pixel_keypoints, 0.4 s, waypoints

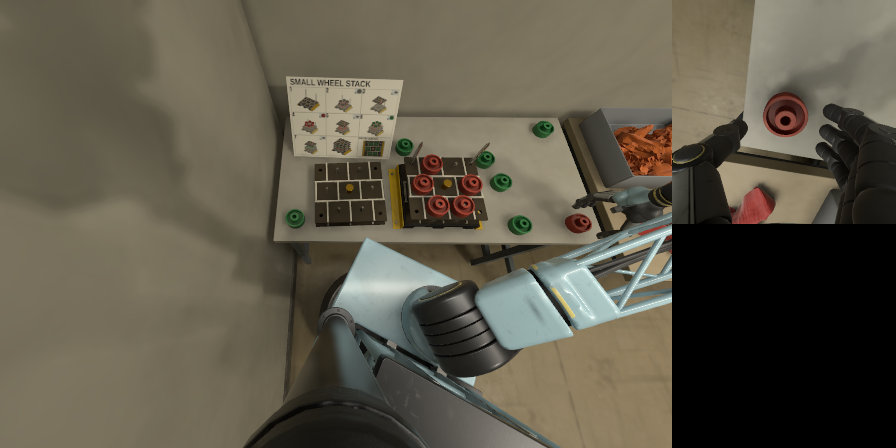R 959 -19 848, 0 32 95, -16 -93 32, 99, tips 0 -62 176, 30 60 178, 0 60 178, -30 59 178. Base. Camera 868, 0 -33 -94

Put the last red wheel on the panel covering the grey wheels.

R780478548751512547739479536t500512500i500483500m500484500r500484500 B500500500
